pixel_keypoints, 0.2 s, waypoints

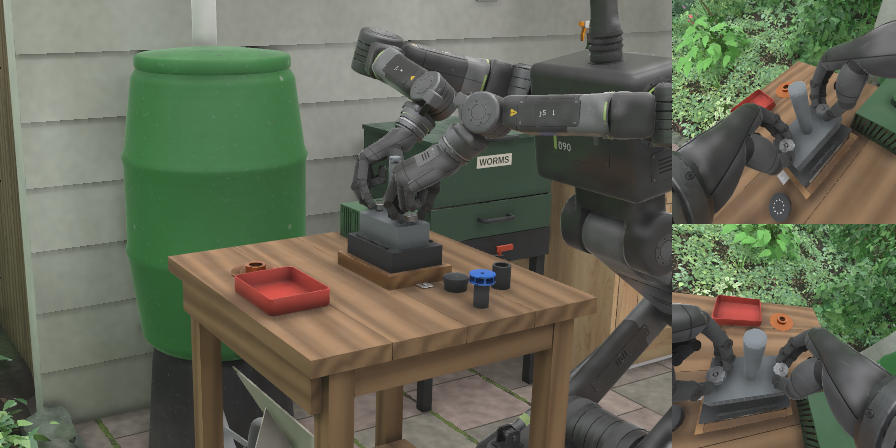R 79 -41 1698, 1 100 -8, -100 0 -5, 18, tips 16 30 124, 24 63 125, 6 64 125, -9 40 59, -21 40 54. L 128 -19 1616, -5 82 57, 99 -2 11, 18, tips 14 -30 124, 24 -62 125, 6 -64 125, -10 -40 60, -21 -39 54. Base. Camera 519, 1 -97 -26

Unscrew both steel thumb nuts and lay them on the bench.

R535366499548463502536466498t498511497i499496499m500494498r500500499l500501498 L588391503579481502568483498t502487496i499506498m500507498r500499498l500499498 B500500500
